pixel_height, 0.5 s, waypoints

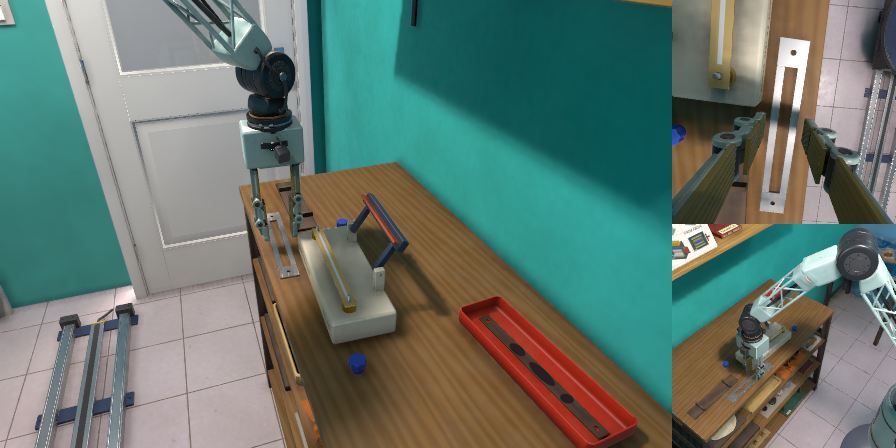R -137 554 906, 0 100 -1, -97 0 -26, 50. Camera 613, -1 52 85, 100 2 0

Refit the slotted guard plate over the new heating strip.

R280239024501500500500
